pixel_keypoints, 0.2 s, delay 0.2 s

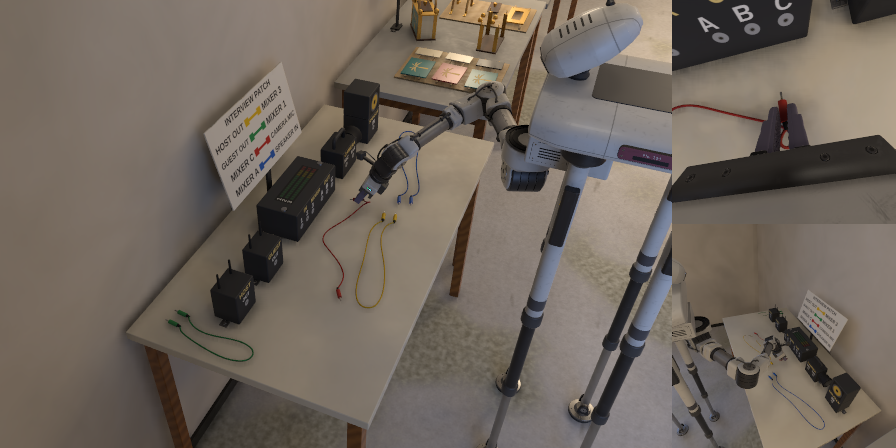R 76 -86 2124, -45 53 72, 39 -61 69, 11. Base. Camera 1361, 0 -76 -65

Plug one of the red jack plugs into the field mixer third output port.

R534422516516457517518451514 B500500500
